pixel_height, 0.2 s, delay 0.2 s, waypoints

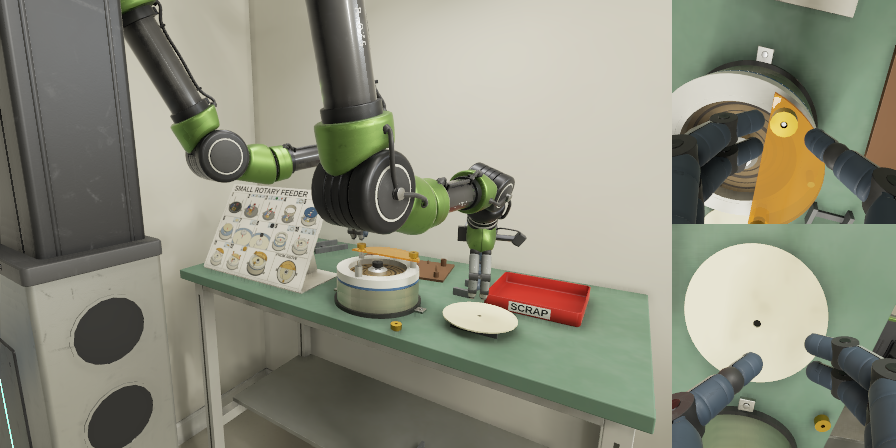R 299 310 811, 0 100 0, -29 0 -96, 31, tips 0 -25 145, 12 24 147, -12 24 147. L 68 246 1069, -3 100 -4, 49 5 87, 30, tips 0 24 145, 12 -23 146, -12 -23 146. Base. Camera 409, 0 20 98, 100 1 0

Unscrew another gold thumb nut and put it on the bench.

R476287099500500500501t500500500i500501500m500500500 L361241136500500500500t500500500i500499500m500499500 B500500500
